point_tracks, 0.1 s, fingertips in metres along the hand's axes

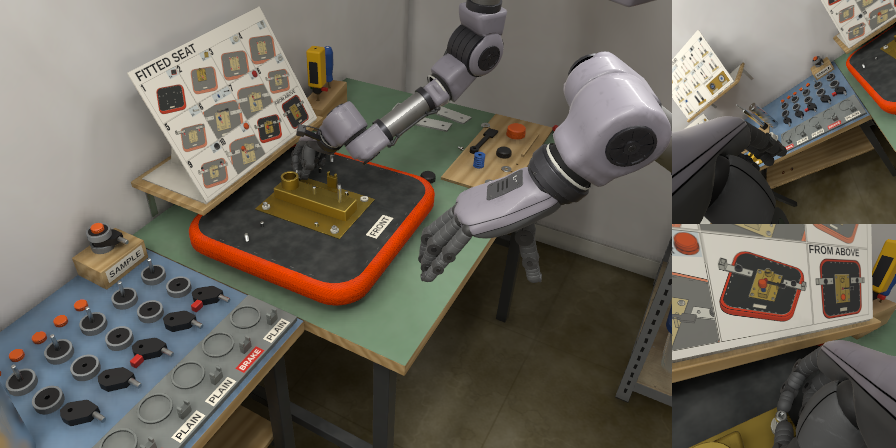R -91 -117 1489, -38 81 45, -21 -55 81, 0, tips 15 35 108, 22 56 109, 5 44 72, -11 40 64, -27 38 58. L 170 49 728, 1 84 55, 97 13 -21, 96, tips 15 12 123, 26 -105 124, 5 -106 125, -16 -106 122, -40 -102 103. Base. Camera 893, -3 -79 -62
0: (315.0, 129.8, 1.435)
1: (297.4, 176.1, 1.481)
2: (296.0, 171.9, 1.498)
3 thumb: (0.015, 0.035, 0.108)
4 index: (0.022, 0.056, 0.109)
5 middle: (0.005, 0.044, 0.072)
6 ring: (-0.011, 0.040, 0.064)
7 little: (-0.027, 0.038, 0.058)
10: (494.3, 174.1, 0.662)
11: (532.4, 272.0, 0.715)
12: (430.8, 257.7, 0.740)
13 thumb: (0.015, 0.012, 0.123)
14 index: (0.026, -0.105, 0.124)
15 middle: (0.005, -0.106, 0.125)
16 ring: (-0.016, -0.106, 0.122)
17 little: (-0.040, -0.102, 0.103)
base: (0.000, 0.000, 0.000)

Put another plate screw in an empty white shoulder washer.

0: (315.4, 130.7, 1.437)
1: (297.9, 176.9, 1.483)
2: (296.5, 172.8, 1.499)
3 thumb: (0.016, 0.035, 0.107)
7 little: (-0.027, 0.038, 0.059)
10: (494.6, 174.2, 0.662)
11: (532.7, 272.0, 0.716)
12: (431.2, 257.7, 0.740)
